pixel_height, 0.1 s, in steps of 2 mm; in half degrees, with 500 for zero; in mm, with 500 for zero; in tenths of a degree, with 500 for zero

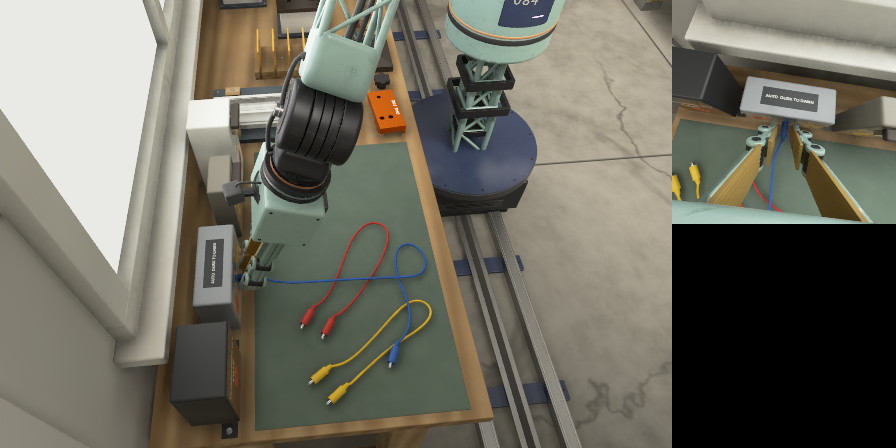R -141 738 430, -36 93 -5, -11 1 99, 27. Base. Camera 1546, 0 82 58, 100 0 0

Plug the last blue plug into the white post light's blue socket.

R251269404 B500500500
